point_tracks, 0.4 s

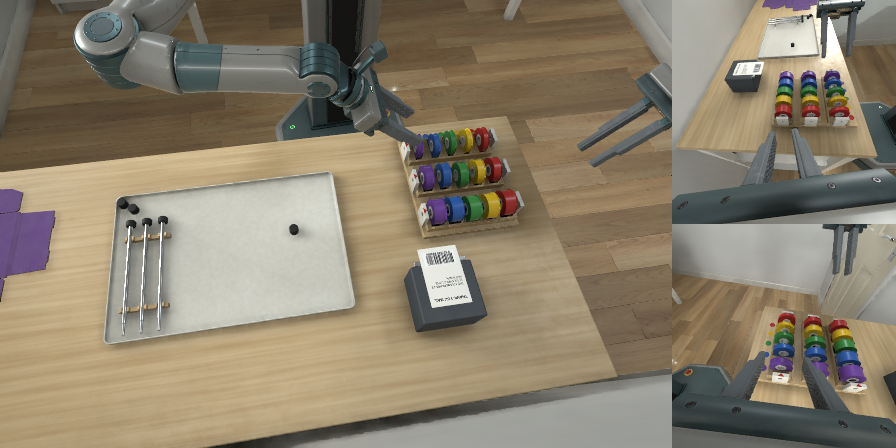R 158 -207 840, 73 20 66, 15 89 -43, 66. L 488 -136 760, -64 51 57, -32 -85 41, 28. Base. Camera 786, 2 -43 -90
0: (372.1, 102.5, 0.761)
1: (405.3, 109.5, 0.858)
2: (414.5, 141.4, 0.822)
10: (659.8, 109.5, 0.692)
11: (583.0, 142.1, 0.770)
12: (597.7, 161.8, 0.751)
base: (0.000, 0.000, 0.000)

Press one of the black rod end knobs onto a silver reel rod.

0: (372.2, 98.8, 0.751)
1: (405.8, 106.2, 0.849)
2: (415.2, 138.3, 0.812)
10: (659.7, 109.7, 0.692)
11: (583.0, 142.3, 0.770)
12: (597.6, 162.0, 0.751)
